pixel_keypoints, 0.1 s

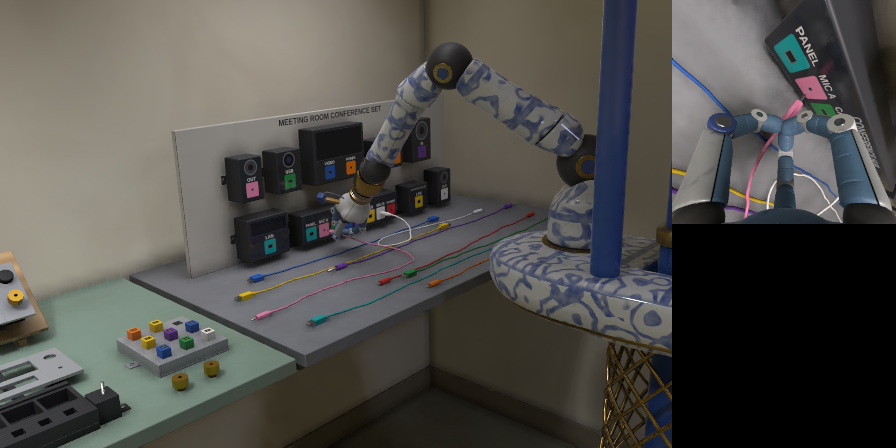R 9 25 1750, -34 63 70, 44 -55 71, 0, tips 0 -10 133, 5 2 130, -7 7 134. Base. Camera 526, -5 -96 -26

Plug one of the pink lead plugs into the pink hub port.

R515466501499513503501509499t500512491i490495493m514489487 B500500500
